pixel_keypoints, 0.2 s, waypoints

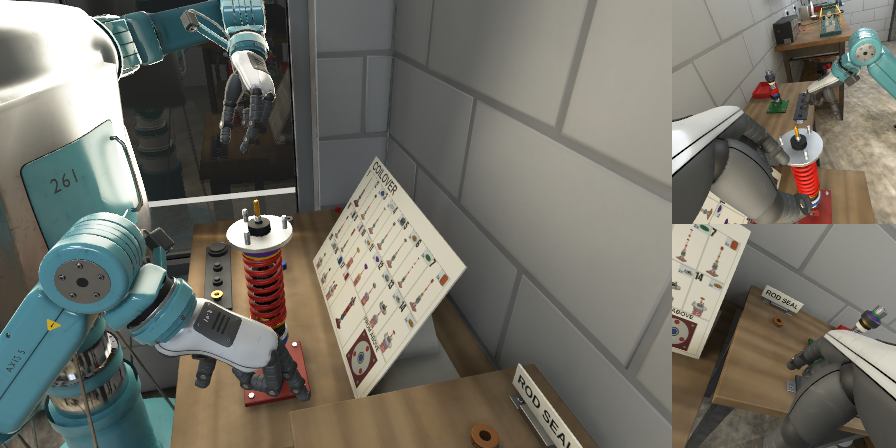R -94 183 492, 2 78 62, 99 8 -14, 72, tips 15 -12 123, 16 105 124, 6 44 74. L -156 -132 678, -34 93 17, -69 -37 62, 24, tips 15 -20 124, 15 -74 126, 7 -44 74. Base. Camera 1329, 0 -86 -51

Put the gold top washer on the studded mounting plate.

R399638500380733499453748501t500500500i500500500m500500500 L420338602390426614400442606t500501500i500500500m500500500 B500500500
